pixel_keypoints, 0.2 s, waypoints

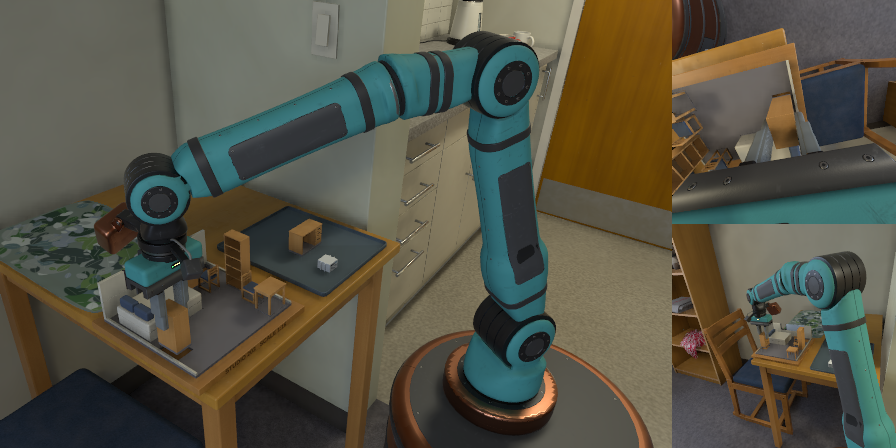R -263 146 867, -5 87 48, -56 37 -74, 29. Camera 1395, 5 -88 -48

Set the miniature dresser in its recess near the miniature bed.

R330541500342631488332640513
